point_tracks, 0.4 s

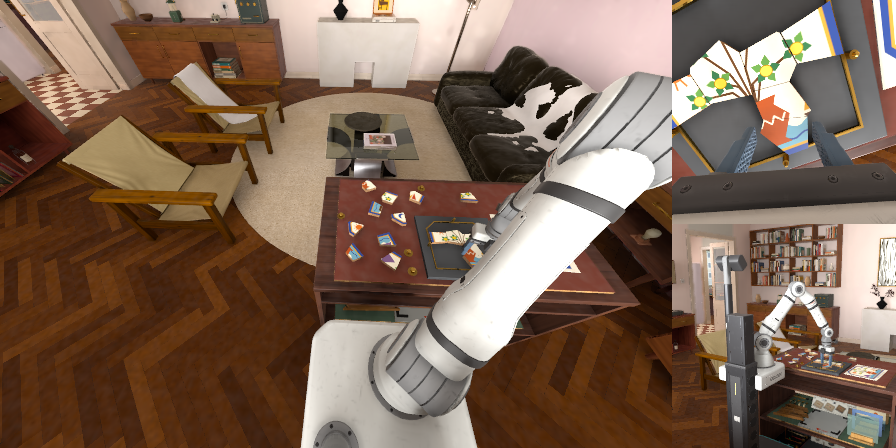R 468 100 748, 0 62 78, 93 28 -22, 65. Base. Head 3 52. Camera 1530, 0 -62 -78
0: (495.4, 231.8, 0.654)
1: (461.8, 249.1, 0.757)
2: (489.1, 257.0, 0.738)
base: (0.000, 0.000, 0.000)
head: (0.052, 0.900)

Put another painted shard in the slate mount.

0: (498.7, 218.0, 0.654)
1: (463.1, 237.5, 0.757)
2: (493.6, 244.3, 0.740)
